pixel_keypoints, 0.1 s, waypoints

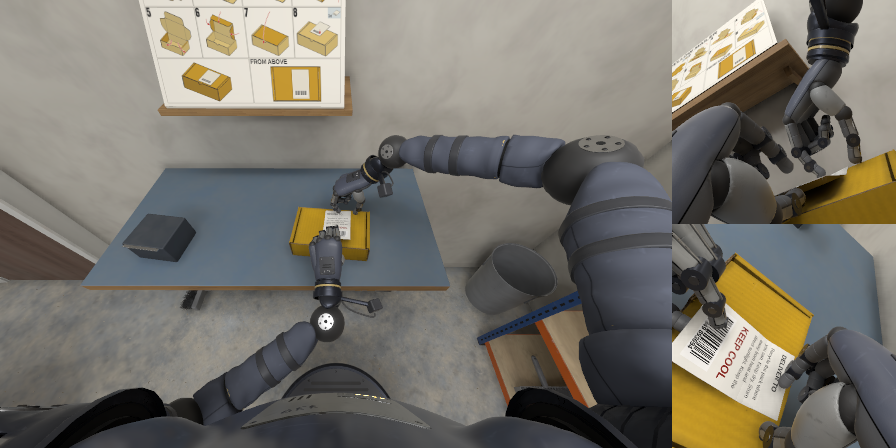R 32 -40 674, 2 62 79, -99 -8 9, 21, tips 15 22 124, 15 71 125, 6 43 75, -10 40 66, -21 39 59. L 1 28 607, 8 -43 90, 11 90 42, 7, tips 15 -30 123, 16 -61 125, 6 -43 72, -10 -41 64, -21 -39 58. Base. Head 0 52. Camera 1436, 0 -62 -79

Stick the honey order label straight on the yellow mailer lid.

R511435508519482506502480508t500500500i499506501m500500500r500501499l499500499 L496553500500524503499507498t500504501i500501500m500499502r500501502l500500502 B500500500 E504499
